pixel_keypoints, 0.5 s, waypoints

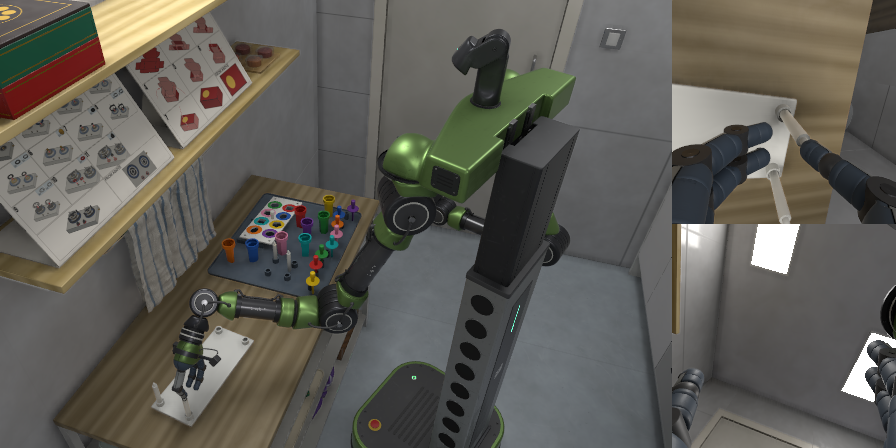R 262 -248 1717, -13 -84 -52, 76 25 -60, 126, tips 0 -75 146, 12 74 147, -12 74 147. L -383 427 1434, -11 89 43, -33 38 -87, 22, tips 0 22 145, 12 -18 147, -12 -18 147. Base. Camera 2122, 1 -78 -63

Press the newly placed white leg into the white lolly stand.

R583431499561375499601386498t500500500i500500500m500500500 L351670490348730496356718491t500493502i500499500m500500500 B500500500
